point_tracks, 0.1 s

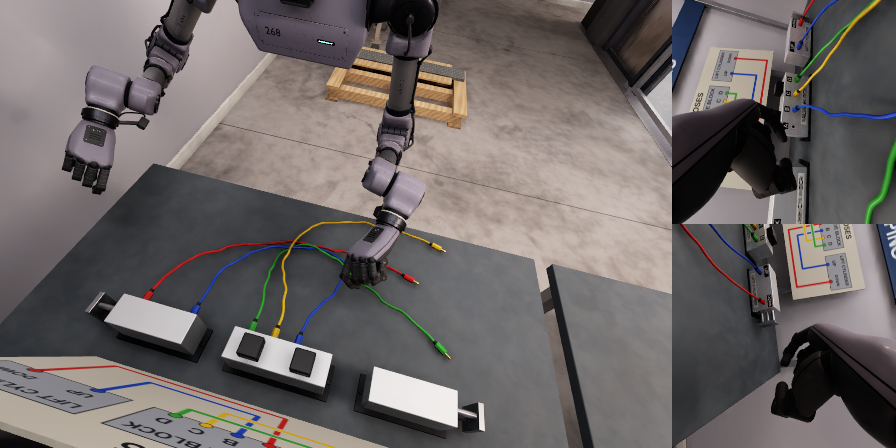R -553 -86 680, -57 73 37, 44 65 -62, 11, tips 15 28 109, 23 65 110, 5 44 74, -11 40 66, -27 37 59. L 66 138 648, 7 98 19, 86 -16 49, 12, tips 15 -28 108, 23 -65 110, 5 -43 74, -11 -40 66, -27 -38 60. Base. Camera 700, 9 -60 -79
0: (105.1, 140.6, 0.635)
1: (90.5, 181.0, 0.689)
2: (89.7, 189.1, 0.670)
3: (0.015, 0.028, 0.109)
4: (0.023, 0.065, 0.110)
5: (0.005, 0.044, 0.074)
6: (-0.011, 0.040, 0.066)
7: (-0.027, 0.037, 0.059)
10: (362.7, 233.0, 0.625)
11: (371.7, 285.4, 0.655)
12: (359.8, 289.2, 0.640)
13: (0.015, -0.028, 0.108)
14: (0.023, -0.065, 0.110)
15: (0.005, -0.043, 0.074)
16: (-0.011, -0.040, 0.066)
17: (-0.027, -0.038, 0.060)
base: (0.000, 0.000, 0.000)

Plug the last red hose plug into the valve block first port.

0: (105.2, 140.6, 0.635)
1: (90.6, 181.0, 0.689)
2: (89.7, 189.1, 0.670)
4: (0.023, 0.066, 0.109)
5: (0.005, 0.043, 0.074)
6: (-0.012, 0.041, 0.065)
7: (-0.027, 0.037, 0.060)
10: (371.2, 229.4, 0.640)
11: (384.9, 278.0, 0.676)
12: (375.0, 283.7, 0.658)
13: (0.015, -0.027, 0.108)
17: (-0.027, -0.038, 0.059)
